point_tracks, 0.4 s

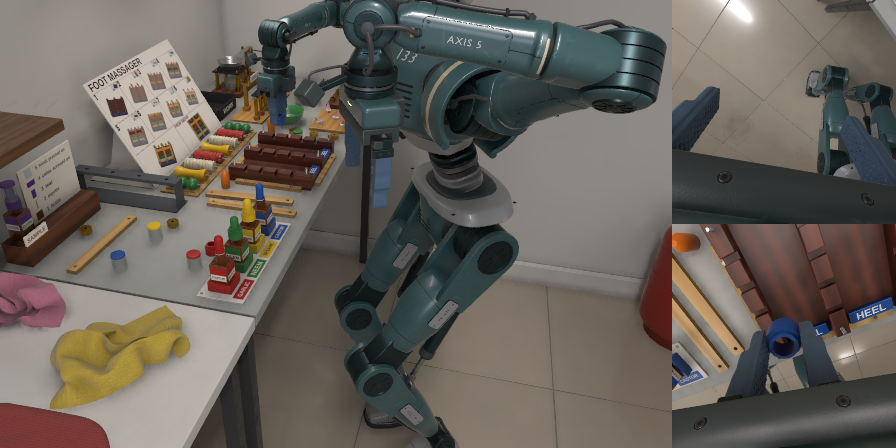R -146 -271 1516, 0 84 54, 44 -48 76, 29. L 40 -64 812, -1 85 53, -26 -52 82, 110. Base. Camera 753, 1 -84 -53
0: (275.1, 69.9, 1.451)
1: (272.4, 119.6, 1.497)
2: (282.2, 113.1, 1.534)
10: (367.7, 90.9, 0.748)
11: (350.9, 155.6, 0.865)
12: (379.6, 199.1, 0.759)
base: (0.000, 0.000, 0.000)

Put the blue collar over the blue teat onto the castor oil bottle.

0: (274.8, 70.1, 1.451)
1: (272.6, 119.5, 1.498)
2: (281.6, 113.5, 1.532)
10: (367.4, 91.2, 0.748)
11: (350.7, 155.9, 0.865)
12: (379.3, 199.4, 0.759)
base: (0.028, 0.069, -0.003)
